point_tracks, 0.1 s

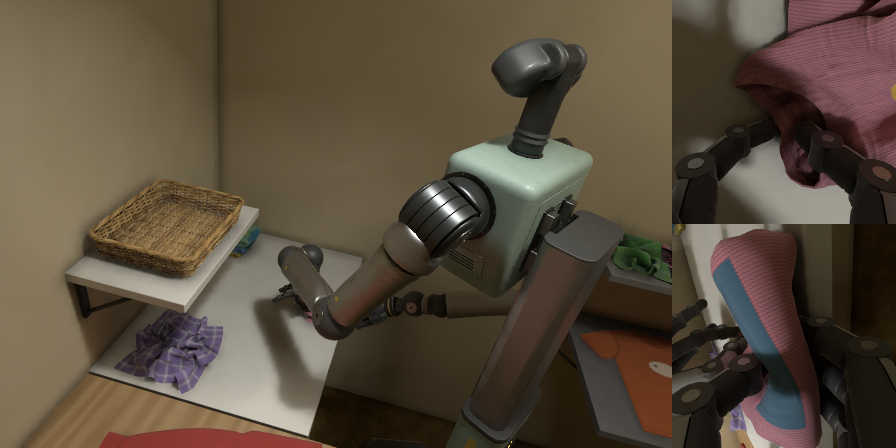R 33 287 1447, -86 22 46, 41 84 36, 7, tips 0 -14 145, 23 7 147, 0 11 147, -23 7 147. L -94 270 1446, -9 75 66, 92 31 -23, 12, tips 0 17 145, 23 -102 129, 0 -13 147, -23 -103 129. Base. Camera 1833, 13 -84 -53
0: (379.1, 307.5, 1.392)
1: (343.7, 309.2, 1.443)
2: (347.0, 315.6, 1.452)
3: (0.000, -0.014, 0.145)
4: (0.023, 0.007, 0.147)
5: (0.000, 0.011, 0.147)
6: (-0.023, 0.007, 0.147)
10: (307.3, 282.5, 1.367)
11: (310.1, 309.0, 1.442)
12: (301.1, 305.4, 1.449)
13: (0.000, 0.017, 0.145)
14: (0.023, -0.102, 0.129)
15: (0.000, -0.013, 0.147)
16: (-0.023, -0.103, 0.129)
base: (0.000, 0.000, 0.000)

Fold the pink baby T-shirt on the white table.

0: (379.2, 307.5, 1.392)
1: (344.1, 310.0, 1.444)
2: (346.6, 314.8, 1.451)
3: (0.000, -0.011, 0.145)
4: (0.023, 0.007, 0.146)
5: (0.000, 0.008, 0.146)
6: (-0.023, 0.007, 0.146)
10: (307.3, 282.5, 1.367)
11: (308.8, 308.5, 1.443)
12: (302.3, 305.9, 1.448)
13: (0.000, 0.012, 0.145)
15: (0.000, -0.008, 0.147)
base: (0.000, 0.000, -0.001)
